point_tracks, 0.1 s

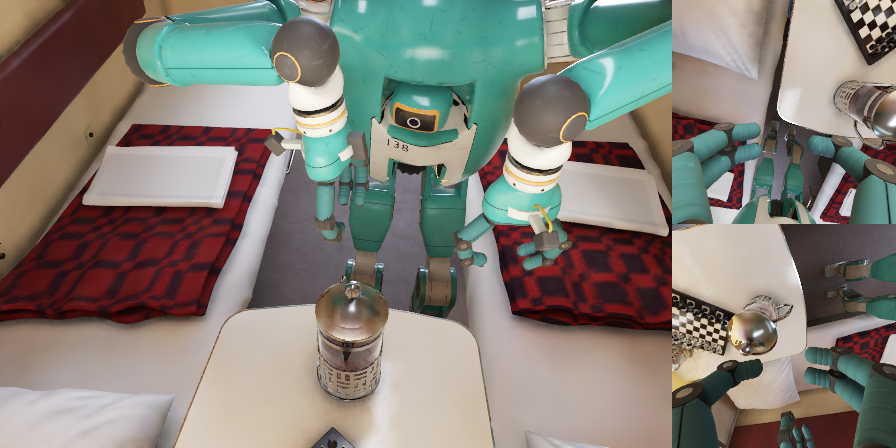R 14 -8 725, 20 73 65, 29 -68 68, 40, tips 0 -30 130, 12 28 130, -12 28 131. L 219 51 719, 1 71 71, -100 6 -5, 44, tips 0 31 130, 12 -30 131, -12 -30 131. Camera 784, 0 -71 -70
0: (326.9, 141.9, 0.647)
1: (338.9, 232.4, 0.705)
2: (351.6, 202.1, 0.745)
3: (0.000, -0.030, 0.130)
4: (0.012, 0.028, 0.130)
5: (-0.012, 0.028, 0.131)
10: (522.5, 193.8, 0.634)
11: (477.1, 263.1, 0.718)
12: (524.9, 260.2, 0.721)
13: (0.000, 0.031, 0.130)
14: (0.012, -0.030, 0.131)
15: (-0.012, -0.030, 0.131)

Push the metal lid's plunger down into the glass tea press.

done
